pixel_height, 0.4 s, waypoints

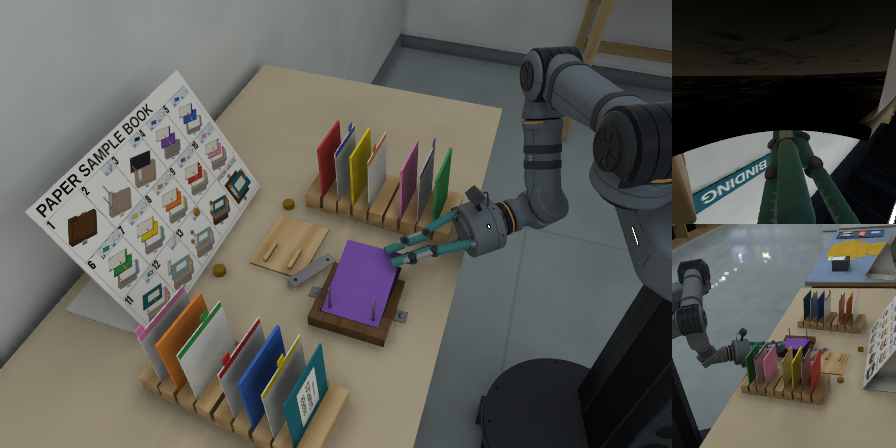R 102 770 666, -94 16 -29, 32 65 -68, 16. Base. Camera 832, 0 72 70, 100 0 0

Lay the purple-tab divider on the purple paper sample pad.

R405249063500500500500
